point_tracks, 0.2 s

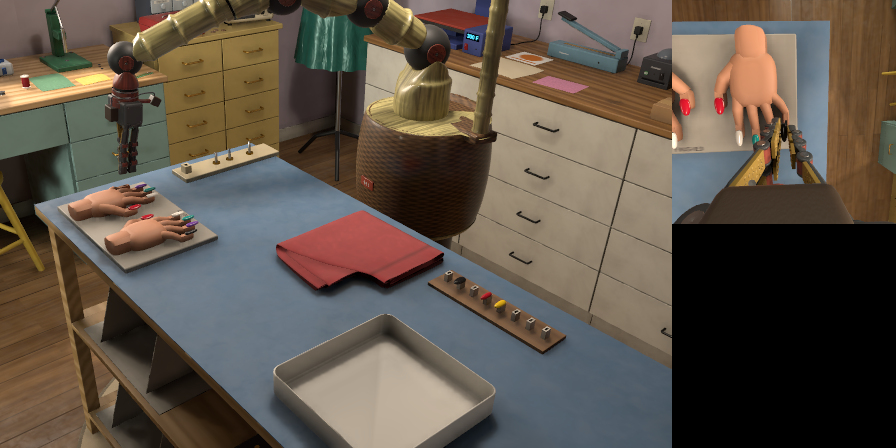R -545 -153 1800, -14 88 45, -67 -42 61, 10. Camera 1661, 3 -87 -49
0: (124.2, 119.8, 1.746)
1: (127.0, 165.9, 1.791)
2: (121.4, 161.6, 1.810)

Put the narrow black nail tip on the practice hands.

0: (118.3, 127.5, 1.757)
1: (125.5, 172.4, 1.807)
2: (120.8, 169.0, 1.823)
